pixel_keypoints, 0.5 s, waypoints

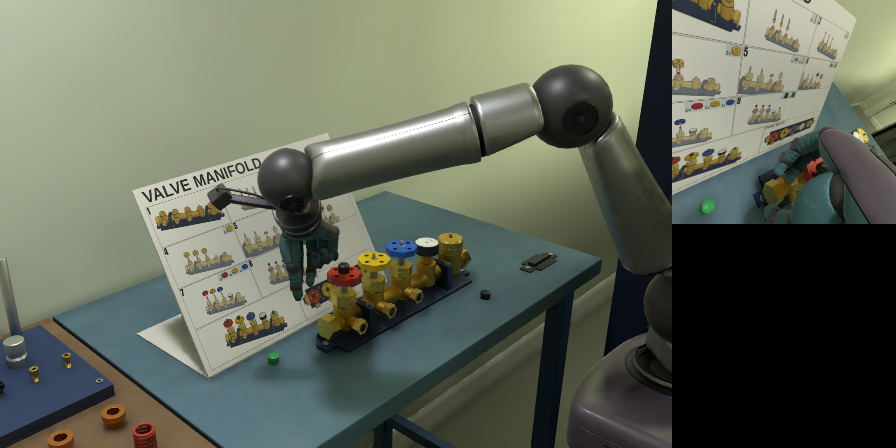R -52 90 1094, 2 92 39, 16 -39 91, 30, tips 15 24 124, 24 69 125, 6 69 125, -10 40 66, -22 39 60. Base. Camera 632, -1 -92 -38

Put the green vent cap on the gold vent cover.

R432568523426684525447663518t500500500i500499500m500500500r500500500l500500500 B500500500
